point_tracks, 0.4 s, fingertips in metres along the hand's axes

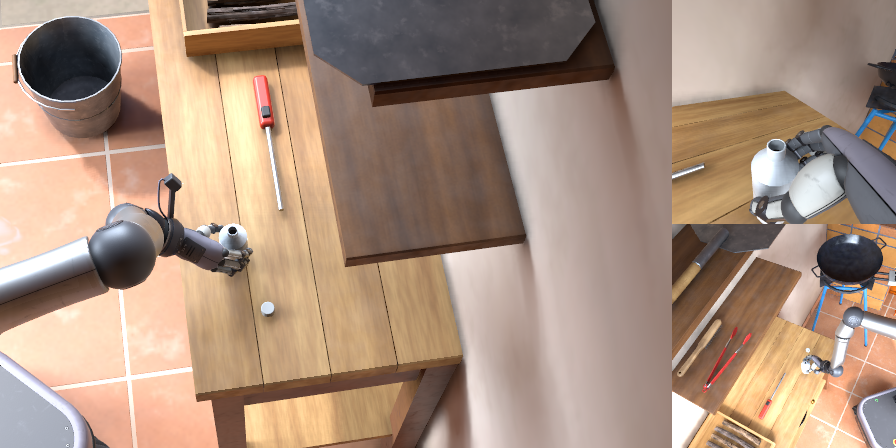R -177 30 1882, 43 -14 89, 73 64 -25, 52, tips 13 8 105, 18 73 105, 3 71 106, -11 68 102. Camera 1789, 6 -42 -91
0: (192.3, 252.0, 1.775)
1: (216.3, 226.9, 1.891)
2: (245.8, 254.0, 1.873)
3 thumb: (0.013, 0.008, 0.105)
4 index: (0.018, 0.073, 0.105)
5 middle: (0.003, 0.071, 0.106)
6 ring: (-0.011, 0.068, 0.102)

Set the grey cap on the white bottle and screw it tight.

0: (191.7, 251.5, 1.774)
1: (212.8, 223.7, 1.892)
2: (248.2, 256.3, 1.870)
3 thumb: (0.013, -0.001, 0.105)
4 index: (0.018, 0.080, 0.105)
5 middle: (0.003, 0.080, 0.106)
6 ring: (-0.011, 0.080, 0.102)
